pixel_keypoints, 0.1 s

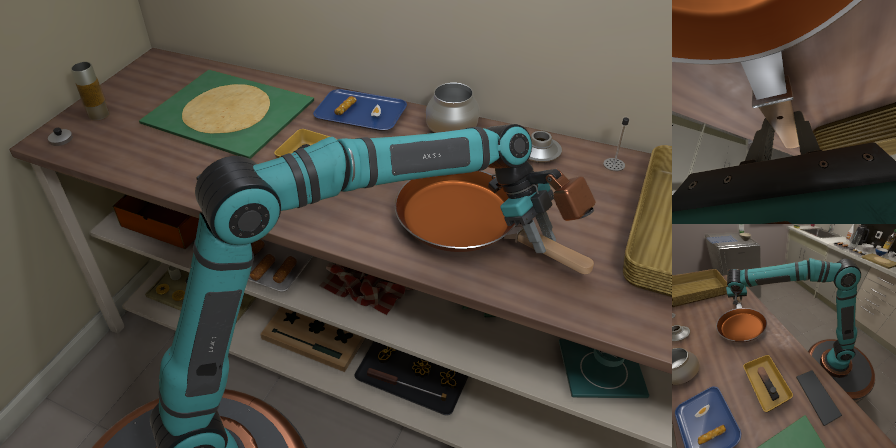R 431 38 1371, 44 85 28, 69 -52 50, 29. Camera 1034, -7 -74 -67

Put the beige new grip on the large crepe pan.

R685450500696538497714512503
